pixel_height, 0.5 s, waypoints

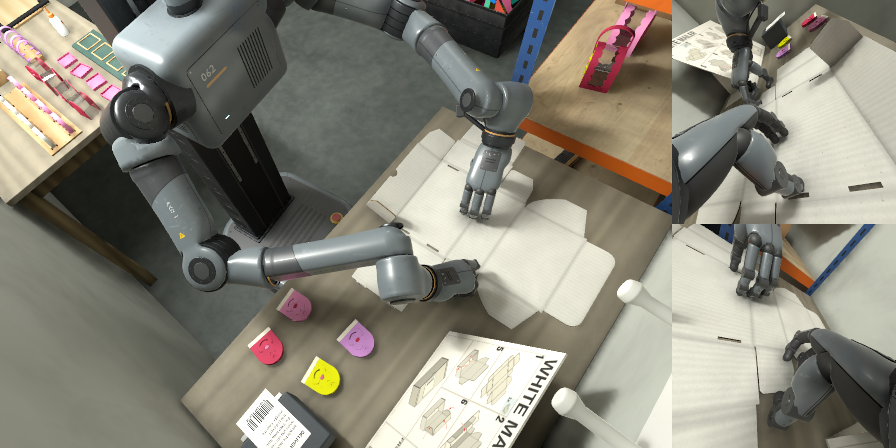R 114 868 302, 6 100 2, 95 -7 30, 30, tips 17 15 108, 27 78 109, 6 44 74, -13 40 67. L 188 851 506, 1 100 -1, 37 0 93, 65, tips 17 -5 123, 27 -87 124, 6 -87 124, -16 -88 121. Base. Camera 869, -13 87 47, 99 15 0

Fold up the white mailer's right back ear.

R453284000500500500501t500501500i500500500m500500500r500500500 L473197006501500501499t499497501i500500500m500496501r500500500 B500500500
